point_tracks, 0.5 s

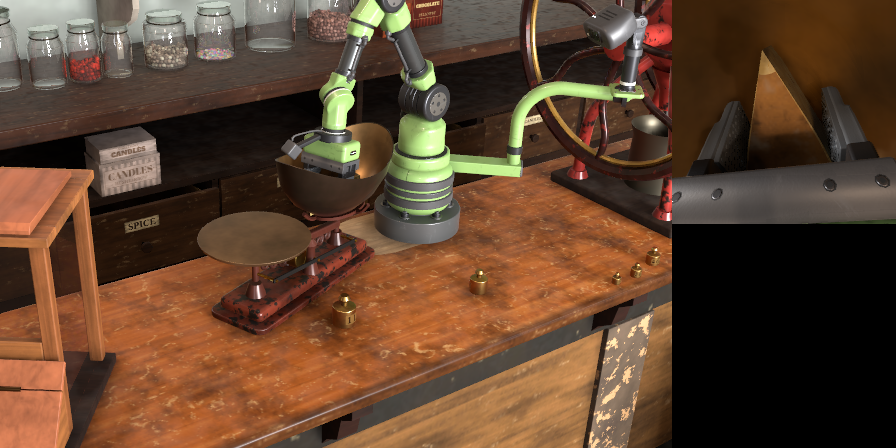R -17 -61 1748, -10 93 35, -81 -28 51, 60. Camera 890, 2 -89 -45
0: (332.4, 127.9, 1.707)
1: (343.5, 196.0, 1.728)
2: (308.9, 184.9, 1.769)

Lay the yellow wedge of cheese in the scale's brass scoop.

0: (333.7, 130.7, 1.713)
1: (347.2, 199.2, 1.731)
2: (308.0, 186.5, 1.778)
